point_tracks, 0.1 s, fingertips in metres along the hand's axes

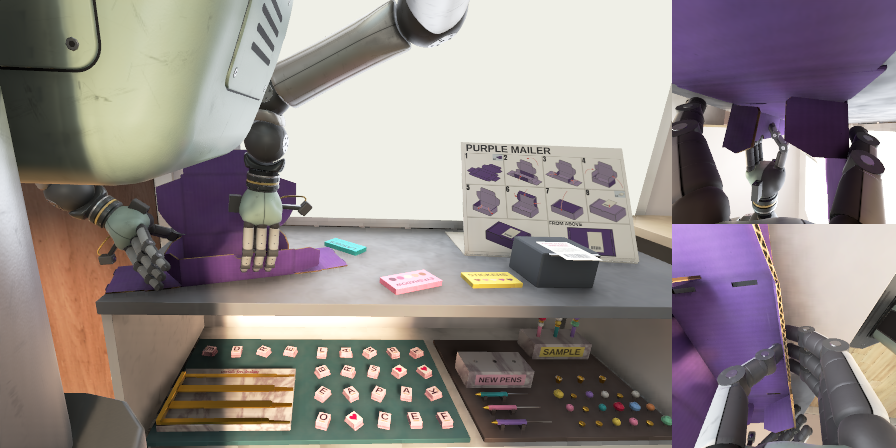R -156 74 700, -14 95 27, 33 31 -89, 0, tips 0 -7 144, 23 6 146, 0 7 146, -23 8 147. L -308 66 719, 80 55 22, -6 -30 95, 126, tips 0 85 139, 23 -89 139, 0 -95 134, -23 -99 131. Base. Camera 1029, 4 -96 -28
0: (260.2, 201.5, 0.667)
1: (254.4, 259.1, 0.709)
2: (255.7, 263.2, 0.691)
3 thumb: (0.000, -0.007, 0.144)
4 index: (0.023, 0.006, 0.146)
5 middle: (0.000, 0.007, 0.146)
6 ring: (-0.023, 0.008, 0.147)
10: (125.6, 222.9, 0.693)
11: (193.2, 243.0, 0.789)
12: (167.4, 271.6, 0.650)
13 thumb: (0.000, 0.085, 0.139)
14 index: (0.023, -0.089, 0.139)
15 middle: (0.000, -0.095, 0.134)
16 ring: (-0.023, -0.099, 0.131)
base: (0.000, 0.000, 0.000)

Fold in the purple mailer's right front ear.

0: (258.8, 201.8, 0.663)
1: (253.3, 259.6, 0.705)
2: (254.4, 263.8, 0.687)
3 thumb: (0.000, 0.016, 0.131)
4 index: (0.023, -0.006, 0.140)
5 middle: (0.000, -0.005, 0.141)
6 ring: (-0.023, -0.008, 0.139)
10: (125.4, 222.3, 0.691)
11: (193.1, 242.5, 0.788)
12: (167.2, 271.1, 0.648)
13 thumb: (0.000, 0.084, 0.140)
14 index: (0.023, -0.093, 0.137)
15 middle: (0.000, -0.097, 0.133)
